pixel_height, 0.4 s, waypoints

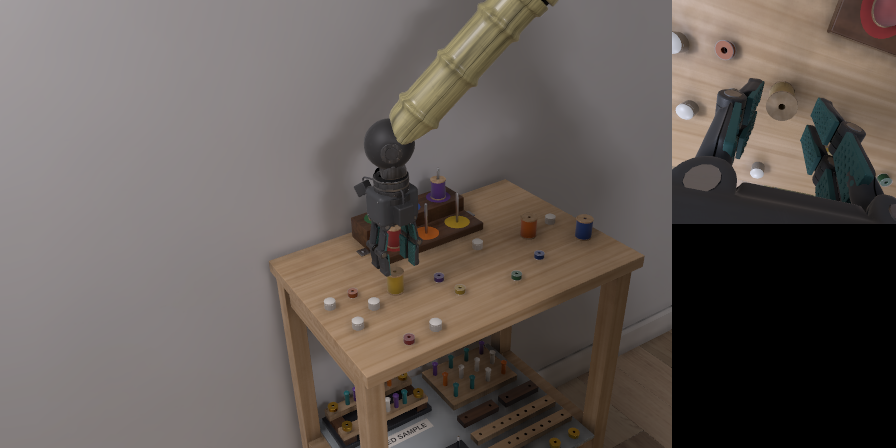R 52 699 1065, 0 100 0, 88 0 47, 50. Base. Camera 776, -4 50 86, 100 8 0

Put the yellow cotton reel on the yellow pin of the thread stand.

R394270044500500500500 B500500500
